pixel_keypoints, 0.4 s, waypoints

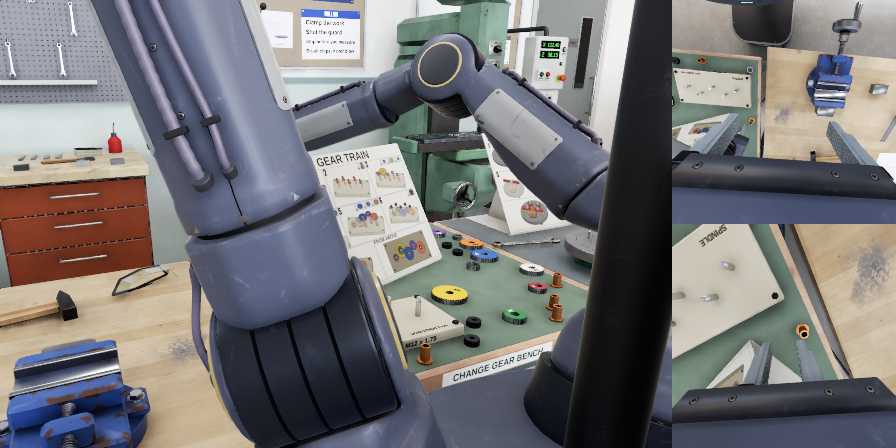R -102 78 920, 0 96 29, -100 2 -7, 31. L -161 -151 606, -1 96 29, -90 12 -43, 110. Base. Camera 449, 1 -96 -29

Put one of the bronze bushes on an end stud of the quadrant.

R421505524438598522410597526 L355145500 B500500500
